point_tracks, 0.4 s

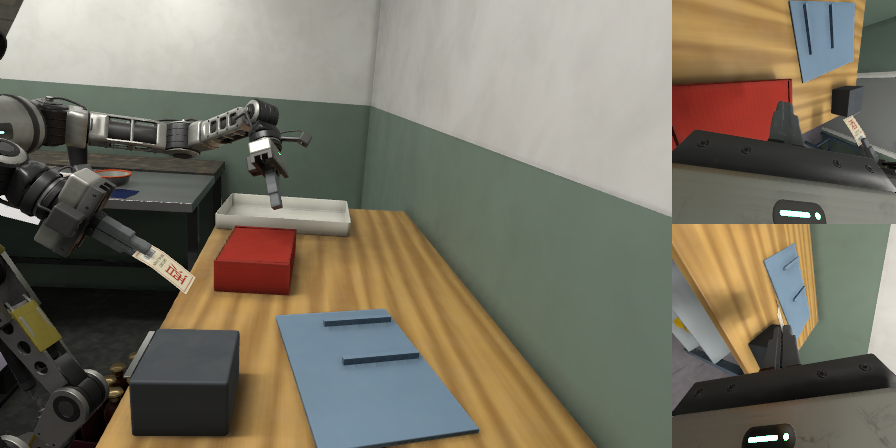R -280 36 677, 81 54 24, 58 -79 -20, 0. L -122 -44 975, 20 93 -31, -20 -27 -94, 0. Base. Camera 411, 7 -95 -29
0: (58.7, 201.9, 0.648)
1: (134.9, 253.6, 0.679)
2: (142.0, 242.5, 0.675)
10: (266.4, 150.1, 1.012)
11: (273.8, 200.1, 0.966)
12: (276.9, 203.1, 0.984)
base: (0.000, 0.000, 0.000)

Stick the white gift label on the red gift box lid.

0: (102.6, 191.5, 0.747)
1: (167.4, 237.0, 0.777)
2: (173.6, 227.4, 0.772)
10: (271.0, 148.3, 1.029)
11: (280.9, 197.4, 0.985)
12: (283.2, 200.4, 1.004)
